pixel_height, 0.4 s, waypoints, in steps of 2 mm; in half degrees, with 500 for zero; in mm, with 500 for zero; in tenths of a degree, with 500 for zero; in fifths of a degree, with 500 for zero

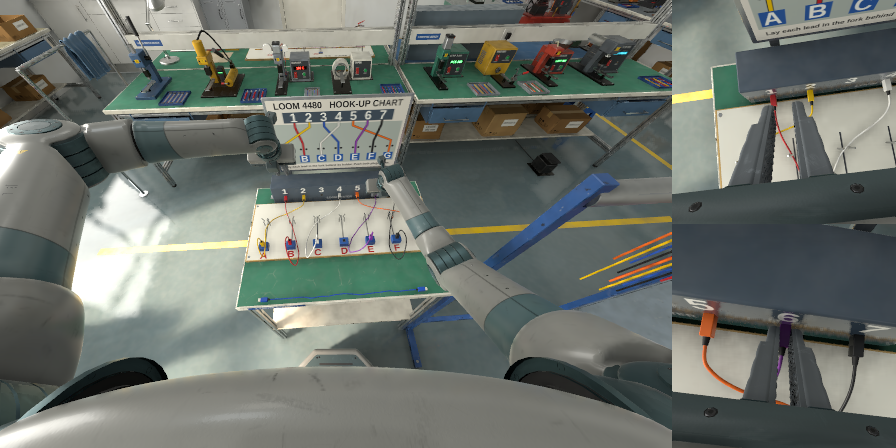R 177 738 687, -3 86 50, 100 0 7, 11. L -188 534 603, -4 87 50, 100 0 7, 19. Base. Head 0 54. Camera 1595, 0 82 58, 100 0 0

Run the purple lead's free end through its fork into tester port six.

R375193428500500500515 L281171530 B499500500 E500500
